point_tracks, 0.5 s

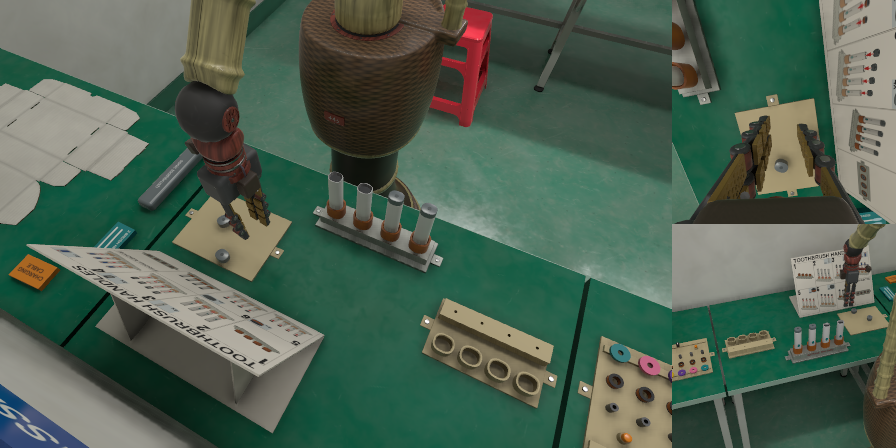R -166 -3 783, 3 54 84, -58 69 -42, 34. Base. Camera 787, -2 -55 -84
0: (234.4, 182.7, 0.682)
1: (258.6, 211.8, 0.794)
2: (239.8, 231.2, 0.771)
base: (0.000, 0.000, 0.000)

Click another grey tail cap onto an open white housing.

0: (198.8, 209.7, 0.732)
1: (226.1, 233.9, 0.844)
2: (206.7, 252.1, 0.822)
